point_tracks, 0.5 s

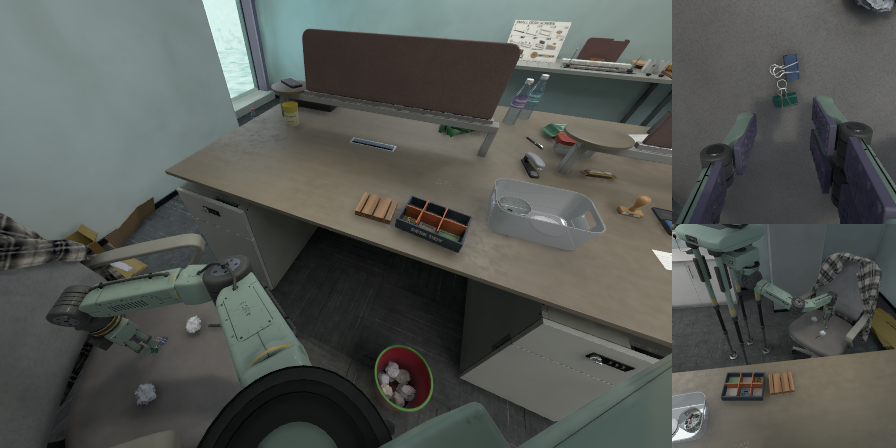R -571 352 706, 0 70 72, 95 23 -23, 41. Base. Camera 1335, 0 -70 -72
0: (113.1, 327.0, 0.620)
1: (132.3, 339.4, 0.712)
2: (148.2, 346.6, 0.699)
base: (0.000, 0.000, 0.000)

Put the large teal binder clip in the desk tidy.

0: (123.4, 334.3, 0.649)
1: (141.2, 345.4, 0.742)
2: (155.3, 352.2, 0.728)
